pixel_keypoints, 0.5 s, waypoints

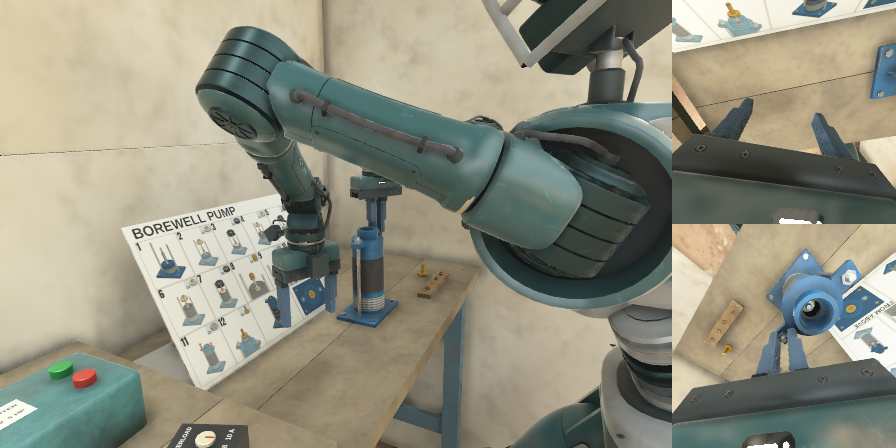R 94 7 951, 3 97 24, -89 14 -43, 12. L -48 156 727, 2 97 23, 81 -15 56, 82. Base. Camera 410, -3 -98 -22

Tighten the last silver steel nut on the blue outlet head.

R539426500543504488535502514 L469533500 B500500500
